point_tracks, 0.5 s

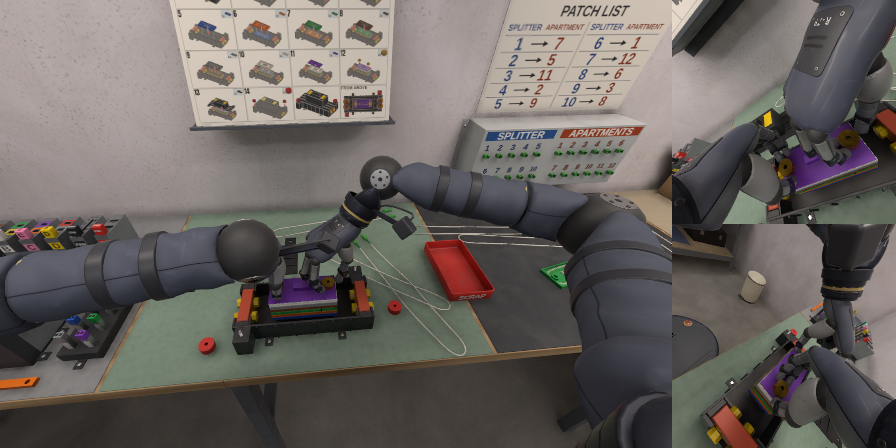R -13 111 533, 1 78 62, -92 25 -31, 24, tips 16 28 124, 24 67 125, 5 67 125, -9 40 57, -22 40 52. L -114 118 526, 0 78 62, 24 61 -76, 28, tips 15 -26 124, 24 -69 125, 6 -68 125, -9 -40 62, -22 -40 56. Base. Head -20 39. Camera 517, 0 -78 -63
0: (327.2, 232.9, 0.459)
1: (338.8, 276.1, 0.540)
2: (318.1, 283.1, 0.527)
3: (0.016, 0.028, 0.124)
4: (0.024, 0.067, 0.125)
5: (0.005, 0.067, 0.125)
6: (-0.009, 0.040, 0.057)
7: (-0.022, 0.040, 0.052)
10: (266.1, 237.5, 0.451)
11: (277.0, 294.0, 0.508)
12: (275.2, 274.8, 0.544)
13: (0.015, -0.026, 0.124)
14: (0.024, -0.069, 0.125)
15: (0.006, -0.068, 0.125)
16: (-0.009, -0.040, 0.062)
17: (-0.022, -0.040, 0.056)
base: (0.000, 0.000, 0.000)
head: (-0.357, 0.675)

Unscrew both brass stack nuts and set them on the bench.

0: (327.4, 233.4, 0.456)
1: (339.3, 284.2, 0.523)
2: (317.9, 275.8, 0.539)
3: (0.016, 0.026, 0.124)
4: (0.024, 0.068, 0.125)
5: (0.006, 0.068, 0.125)
6: (-0.010, 0.041, 0.062)
7: (-0.021, 0.038, 0.055)
10: (264.6, 237.6, 0.449)
11: (265.2, 292.8, 0.509)
12: (283.4, 276.5, 0.539)
13: (0.015, -0.025, 0.124)
16: (-0.010, -0.041, 0.066)
17: (-0.021, -0.039, 0.060)
